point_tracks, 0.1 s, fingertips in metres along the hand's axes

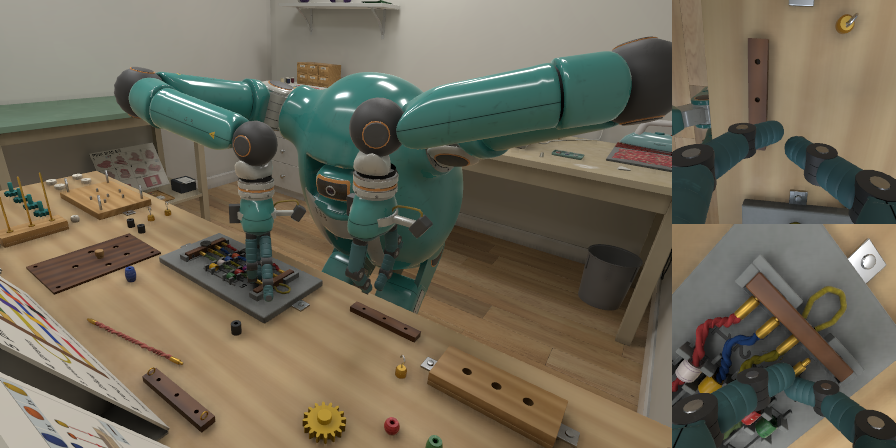R -139 91 754, -4 94 33, 21 33 -92, 40, tips 0 -2 141, 12 103 128, -12 7 143. L 52 87 634, -1 88 47, -61 37 -70, 48, tips 0 9 145, 12 -9 146, -12 -103 128. Base. Camera 434, 4 -91 -42
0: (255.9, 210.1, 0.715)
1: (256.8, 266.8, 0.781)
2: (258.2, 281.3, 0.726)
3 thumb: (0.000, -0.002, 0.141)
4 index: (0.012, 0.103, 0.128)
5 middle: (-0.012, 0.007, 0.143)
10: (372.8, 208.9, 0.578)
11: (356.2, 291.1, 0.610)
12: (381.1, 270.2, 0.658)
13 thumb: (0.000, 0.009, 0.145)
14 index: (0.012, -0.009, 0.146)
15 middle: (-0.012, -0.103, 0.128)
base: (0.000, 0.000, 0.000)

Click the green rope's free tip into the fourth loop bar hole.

0: (258.9, 211.4, 0.709)
1: (257.9, 268.8, 0.772)
2: (259.5, 280.5, 0.732)
3 thumb: (0.000, 0.015, 0.129)
5 middle: (-0.012, -0.009, 0.134)
10: (372.7, 209.0, 0.578)
11: (356.0, 291.3, 0.610)
12: (381.0, 270.3, 0.658)
14 index: (0.012, -0.008, 0.146)
